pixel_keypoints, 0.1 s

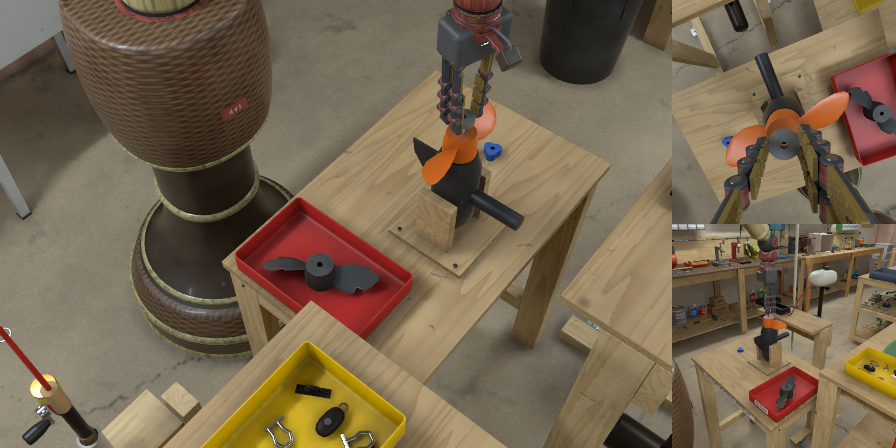R 195 -172 1178, 5 59 81, -86 43 -26, 34. Camera 1162, -4 -59 -81

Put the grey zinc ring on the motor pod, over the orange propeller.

R634244505632330500621338508
